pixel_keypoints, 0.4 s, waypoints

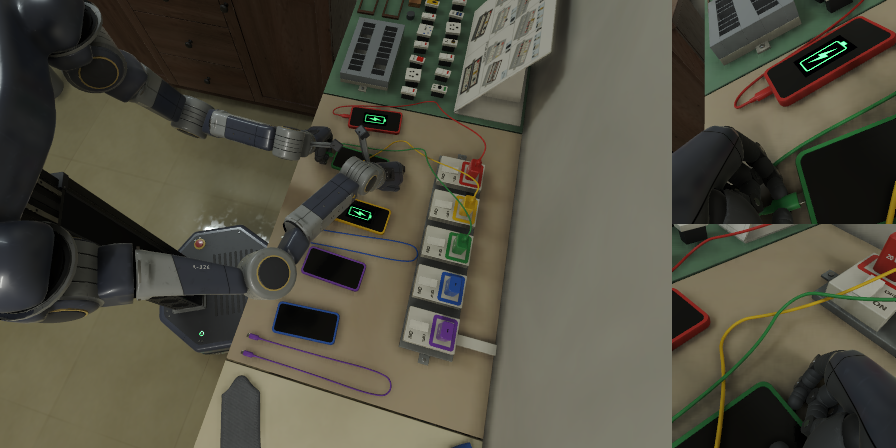R 121 -143 1036, -18 -5 98, 98 -11 18, 17, tips 19 26 103, 17 73 107, 7 44 70, -10 41 62, -21 40 56. L -21 -196 1068, 23 43 87, -23 90 -38, 0, tips 15 -36 105, 19 -56 107, 7 -45 63, -10 -44 56, -22 -42 51. Base. Camera 920, -4 -36 -93

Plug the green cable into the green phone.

R554418510535425509545424508t498499502i501496499m500500498r500500497l500500498 L481357501493403499494394500t506478485i505521485m500500500r500500500l500500500 B500500500
